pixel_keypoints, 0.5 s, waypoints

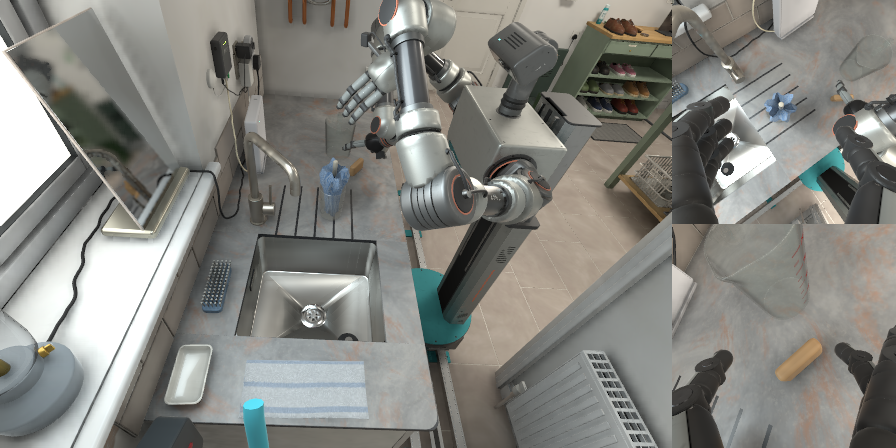R 91 -273 1214, -48 3 88, 88 -3 48, 102, tips 0 -61 145, 23 99 133, 0 58 147, -23 100 131. L 65 -294 812, -47 33 82, 63 -52 57, 103, tips 0 62 145, 23 -59 147, 0 -59 147, -23 -59 147. Base. Camera 780, 7 -70 -71

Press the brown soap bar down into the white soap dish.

R548379515511395496536383512t500500500i500504497m500503500r500502498 L555267500539309497511330502t500499500i500501500m500501500r500501500
